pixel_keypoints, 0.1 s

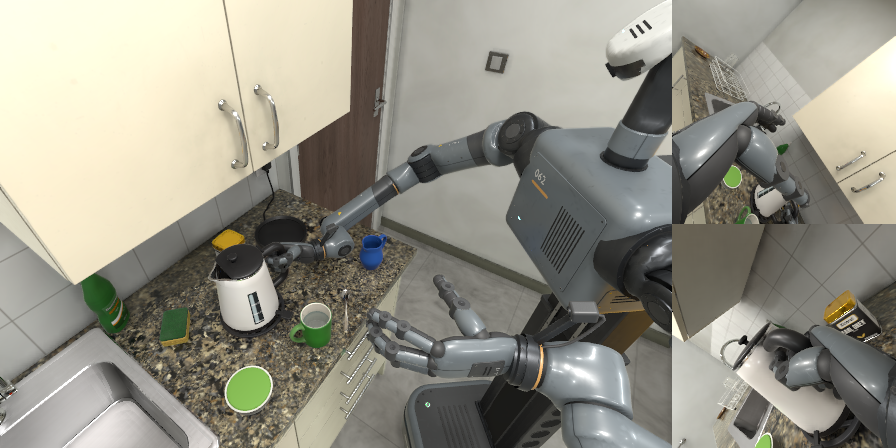R -171 122 955, -46 58 -67, -89 -31 34, 0, tips 37 62 104, 25 41 64, 6 40 64, -13 38 60. L 101 106 494, -56 -53 64, 83 -37 42, 96, tips 17 13 122, 29 -106 124, 6 -107 125, -18 -107 121. Camera 872, 0 -76 -66

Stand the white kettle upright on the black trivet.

R459526499438570500431566500t486470517i500500508m500501510r500500509 L644719499
